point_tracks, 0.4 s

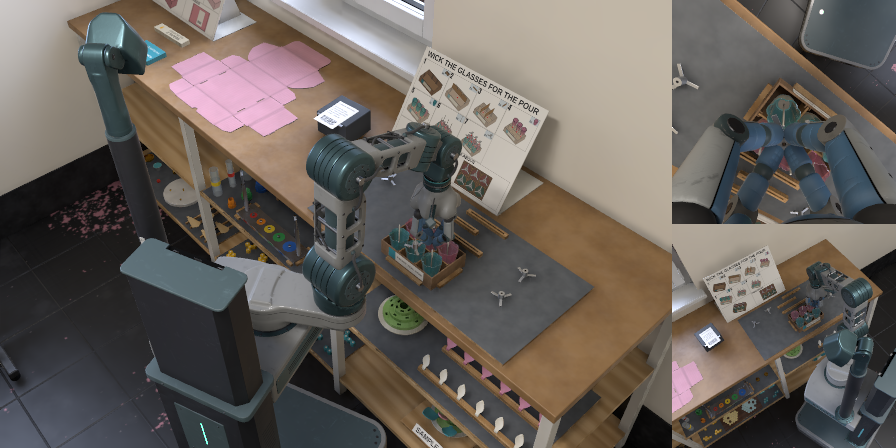R 223 28 1720, 4 72 70, -54 -57 62, 8, tips 0 -14 156, 13 0 157, 0 13 157, -13 0 157. Base. Camera 1385, -4 -71 -70
0: (434.8, 196.5, 1.636)
1: (435.9, 238.7, 1.711)
2: (428.4, 231.7, 1.728)
3: (0.000, -0.014, 0.156)
4: (0.013, 0.000, 0.157)
5: (0.000, 0.013, 0.157)
6: (-0.013, 0.000, 0.157)
base: (0.000, 0.000, 0.000)

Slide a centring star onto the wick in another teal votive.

0: (434.1, 207.6, 1.662)
1: (434.2, 247.6, 1.739)
2: (428.8, 242.6, 1.752)
3: (0.000, -0.006, 0.152)
4: (-0.002, 0.000, 0.149)
5: (0.000, -0.001, 0.149)
6: (0.002, 0.000, 0.149)
